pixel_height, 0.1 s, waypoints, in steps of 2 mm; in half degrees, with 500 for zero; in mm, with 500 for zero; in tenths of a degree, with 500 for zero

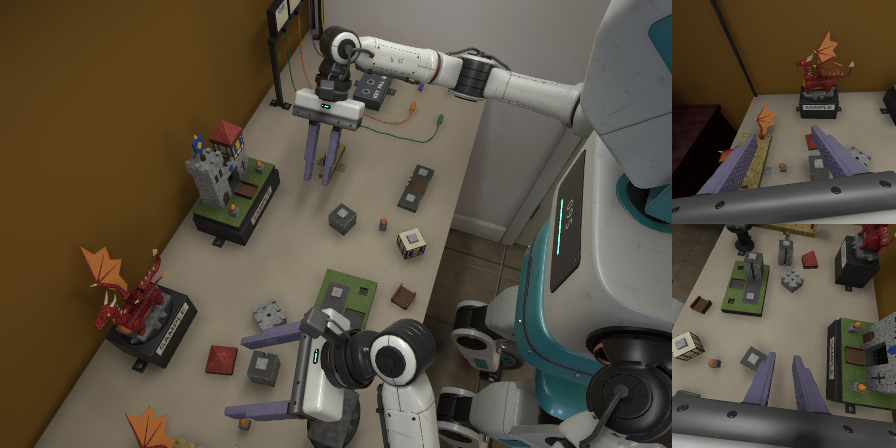R -40 745 592, -18 85 -49, -94 -1 33, 28. L -132 668 169, -80 60 5, 10 6 99, 88. Base. Camera 1715, 0 84 54, 100 0 0

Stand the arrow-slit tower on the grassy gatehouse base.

R331130485502500499500 L248366511503455495480 B500500500
